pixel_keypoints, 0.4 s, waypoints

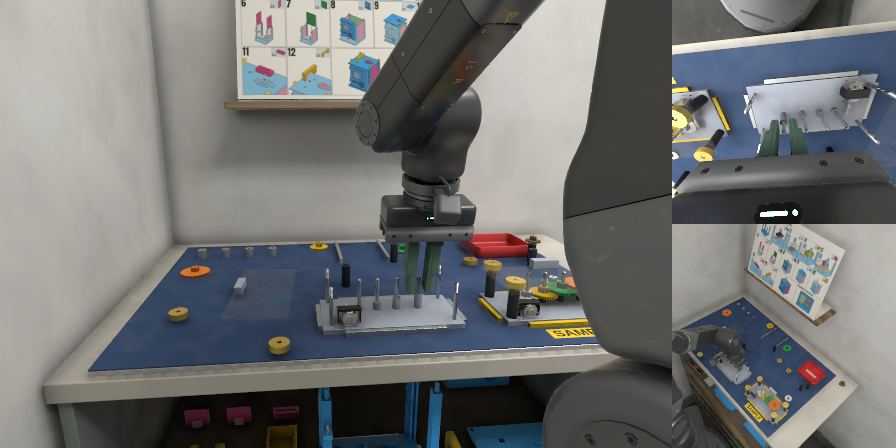R 114 80 571, -2 91 42, -100 2 -9, 14. Base. Camera 1074, 0 -97 -25

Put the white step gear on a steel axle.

R614413511615538506591539506 B500500500
